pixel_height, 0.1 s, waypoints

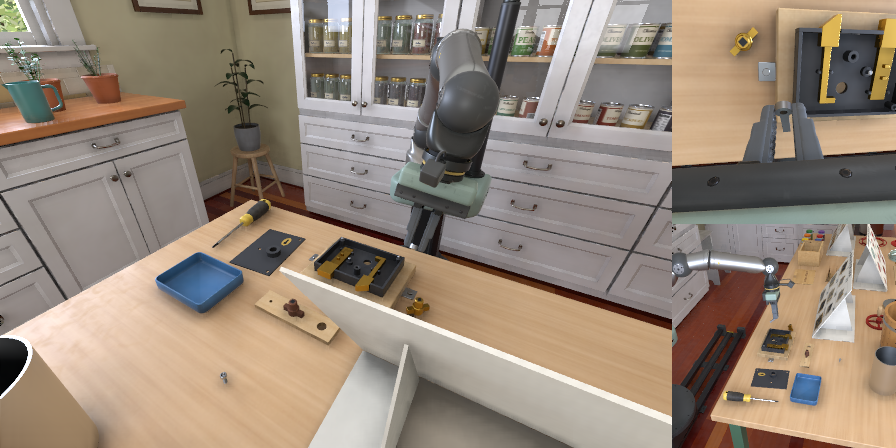R 133 299 433, -19 98 -2, -89 -16 42, 14. Base. Camera 397, -1 52 85, 100 1 0

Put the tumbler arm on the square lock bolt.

R398237099514469507486 B500500500
